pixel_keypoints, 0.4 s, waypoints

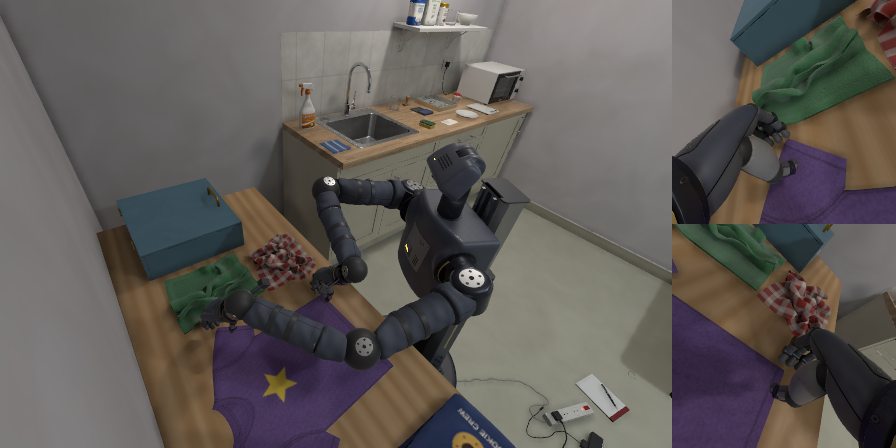R -48 236 1065, -9 78 62, -69 -49 52, 34, tips 15 23 125, 21 71 126, 4 71 125, -12 72 122, -28 74 109. L -328 299 945, -8 78 62, 83 40 -39, 34, tips 15 -23 125, 21 -71 126, 4 -71 125, -12 -72 122, -28 -74 109. Base. Camera 1690, 9 -78 -62

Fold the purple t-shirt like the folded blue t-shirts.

R487576514t500500500i500500500m500500501r500501500l500500500 L387621514t500500500i500500500m500500501r500500500l500500500 B500500500
